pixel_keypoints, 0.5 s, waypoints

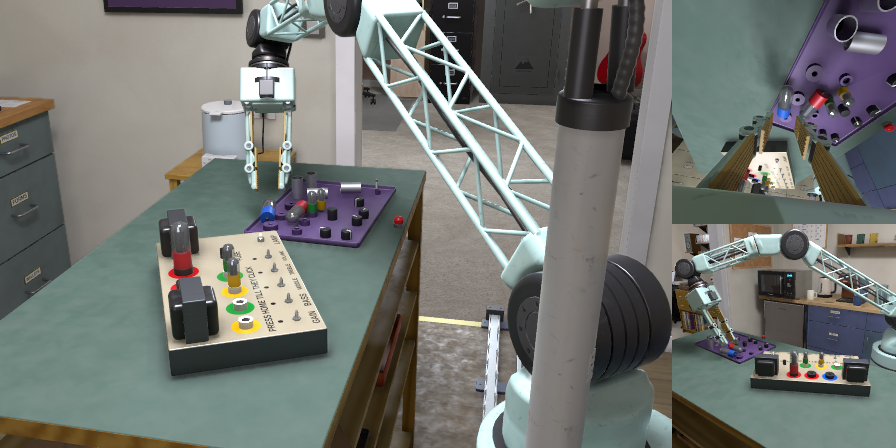R -147 -97 1616, 1 99 -14, 100 -1 1, 44. Base. Camera 595, -1 -93 -37

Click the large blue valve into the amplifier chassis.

R432384510417463511447463510 B500500500
